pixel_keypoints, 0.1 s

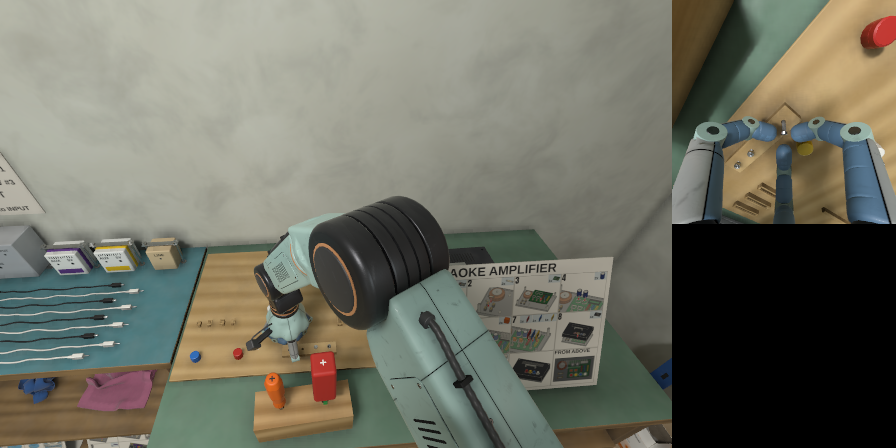R -107 288 781, 0 76 65, -30 -62 72, 19, tips 0 -18 133, 15 9 132, -15 9 133. Base. Camera 762, 0 -75 -66

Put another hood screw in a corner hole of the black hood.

R451638509457689511454672504t500502500i499499500m501499500 B500500500
